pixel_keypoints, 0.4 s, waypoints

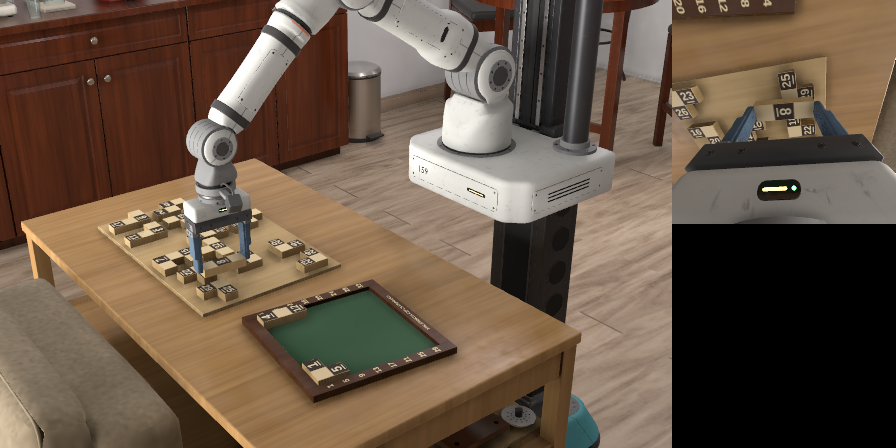R -207 63 1656, 2 90 43, -84 25 -48, 82. Base. Camera 835, -2 -90 -43

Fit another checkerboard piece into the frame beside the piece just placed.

R431502444459585444410606447 B500500500
